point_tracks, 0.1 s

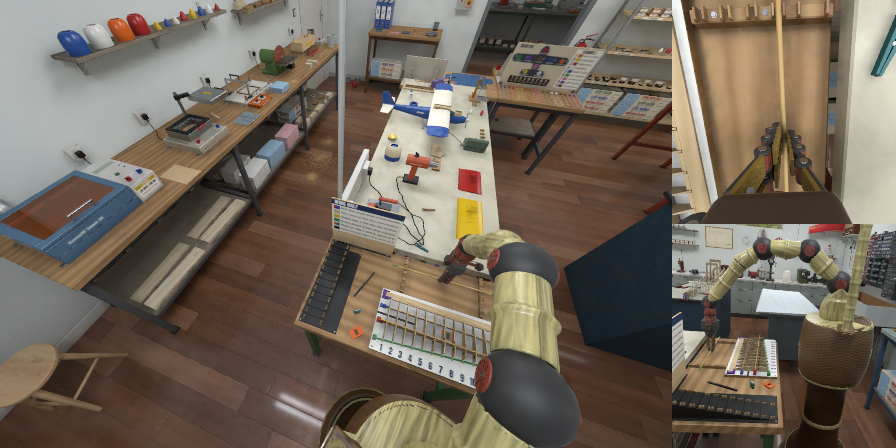R 500 252 1077, 0 62 78, 33 -74 59, 7. Base. Camera 1040, 0 -62 -78
0: (453.3, 264.9, 0.983)
1: (442.9, 280.0, 1.069)
2: (443.2, 274.9, 1.084)
base: (0.000, 0.000, 0.000)

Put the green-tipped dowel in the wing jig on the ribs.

0: (453.8, 264.1, 0.978)
1: (443.4, 278.6, 1.066)
2: (443.6, 274.8, 1.078)
